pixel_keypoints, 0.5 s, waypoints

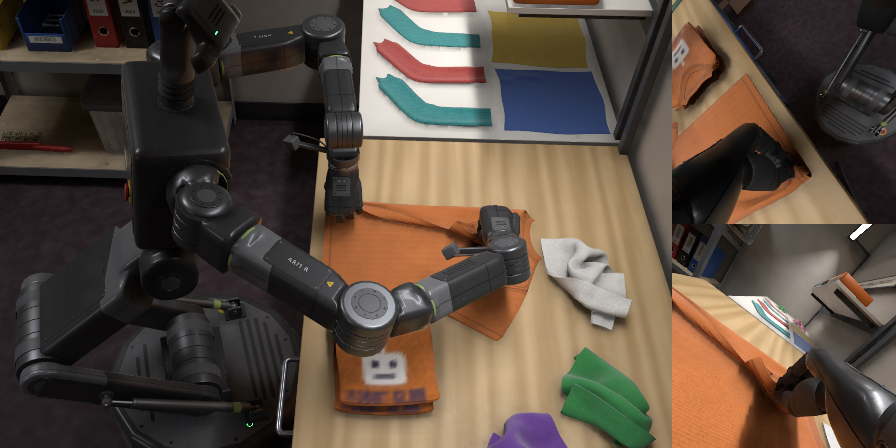R 304 24 1579, 3 31 95, 7 -95 30, 0, tips 15 43 124, 22 52 126, 4 49 126, -12 47 122, -28 49 109. L 0 -36 1641, 3 22 98, 4 -98 22, 0, tips 16 -40 125, 22 -53 126, 5 -50 126, -12 -47 122, -28 -49 109. Base. Camera 2009, 0 -68 -74

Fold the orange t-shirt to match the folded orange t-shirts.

R656488500646522500646508500t503515492i498492496m500502497r500508500l498509501 L498452500499465500499482500t502480490i498508496m499498498r499488501l498491502 B500500500
